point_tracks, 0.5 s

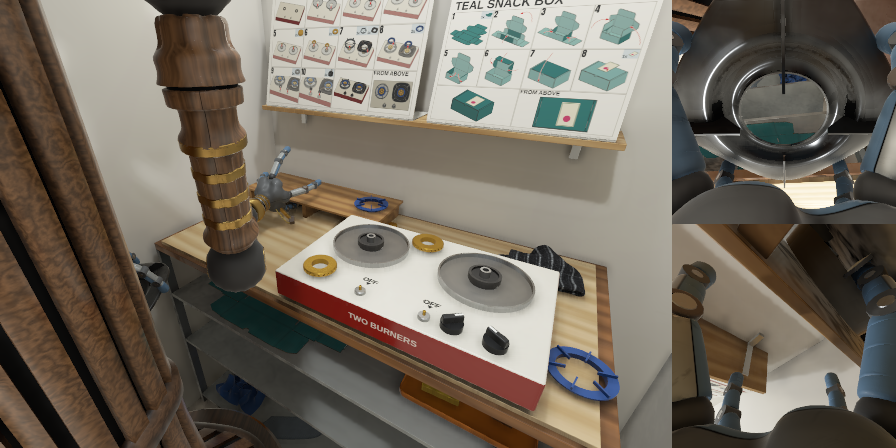R -166 -165 1237, 40 -52 76, -92 -18 36, 195, tips 0 -110 179, 108 0 179, 0 110 178, -110 0 179. L -556 185 852, 13 81 57, -99 14 2, 195, tips 0 126 167, 127 0 167, 0 -127 167, -127 0 167. Base. Camera 1362, -1 -88 -47
0: (272.0, 192.7, 1.146)
1: (316.0, 182.0, 1.198)
2: (264.9, 174.2, 1.276)
3: (0.000, -0.110, 0.179)
4: (0.108, 0.000, 0.179)
5: (0.000, 0.110, 0.178)
6: (-0.110, 0.000, 0.179)
10: (88.5, 260.9, 0.784)
11: (72.9, 302.3, 0.854)
12: (156.4, 290.4, 0.850)
13: (0.000, 0.126, 0.167)
14: (0.127, 0.000, 0.167)
15: (0.000, -0.127, 0.167)
16: (-0.127, 0.000, 0.167)
base: (0.000, 0.000, 0.000)

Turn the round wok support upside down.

0: (268.8, 191.5, 1.151)
1: (312.9, 180.7, 1.202)
2: (262.4, 172.9, 1.281)
3: (0.000, -0.110, 0.180)
4: (0.108, 0.000, 0.180)
6: (-0.109, 0.000, 0.178)
10: (88.3, 260.6, 0.783)
11: (72.7, 302.0, 0.854)
12: (156.2, 290.1, 0.850)
13: (-0.006, 0.085, 0.178)
14: (0.060, -0.001, 0.180)
15: (0.001, -0.063, 0.180)
16: (-0.064, -0.001, 0.179)
